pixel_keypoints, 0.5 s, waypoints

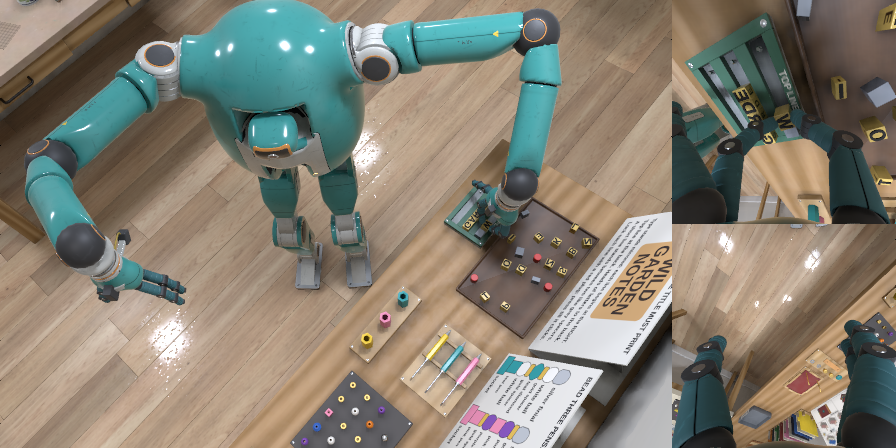R -373 138 1133, 12 45 89, 99 -5 -11, 126, tips 0 -75 146, 12 74 147, -12 74 147. L 377 -4 1437, -2 34 94, 41 86 -30, 56, tips 0 15 145, 12 -103 128, -12 -13 148. Base. Camera 1361, -12 -44 -89

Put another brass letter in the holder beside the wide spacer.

L662470503656516502643483501t500494498i500500501m500509497 B500500500
